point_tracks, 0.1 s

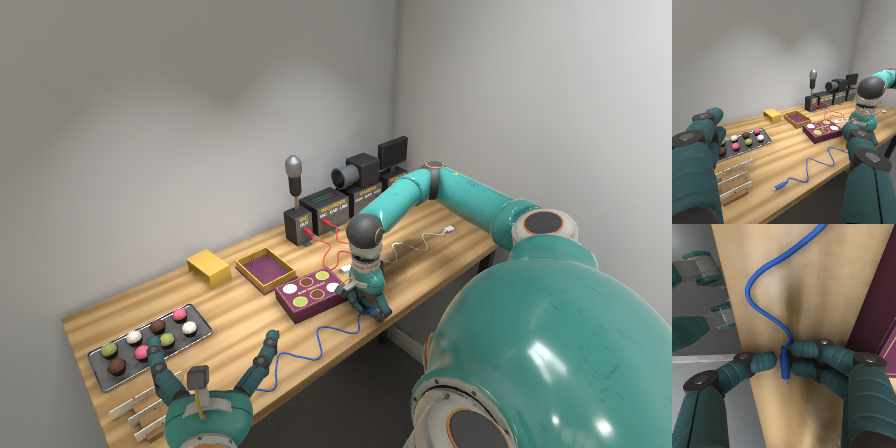R 76 206 930, 8 82 57, -65 -38 65, 13, tips 0 -16 129, 12 15 130, -12 15 130. L -159 161 528, -21 -45 87, 98 -6 20, 126, tips 0 75 145, 12 -74 147, -12 -74 147. Base. Camera 669, -2 -85 -53
0: (365.7, 273.3, 0.862)
1: (373.0, 315.9, 0.919)
2: (362.8, 308.3, 0.941)
3: (0.000, -0.016, 0.129)
4: (0.012, 0.015, 0.130)
5: (-0.012, 0.015, 0.130)
10: (208.1, 426.7, 0.424)
11: (270.3, 338.7, 0.543)
12: (154.8, 352.1, 0.513)
13: (0.000, 0.075, 0.145)
14: (0.012, -0.074, 0.147)
15: (-0.012, -0.074, 0.147)
base: (0.000, 0.000, 0.000)

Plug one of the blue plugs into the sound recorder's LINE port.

0: (365.7, 273.5, 0.862)
1: (372.0, 315.3, 0.921)
2: (363.7, 309.2, 0.939)
3: (0.000, -0.013, 0.129)
4: (0.012, 0.010, 0.130)
5: (-0.012, 0.010, 0.130)
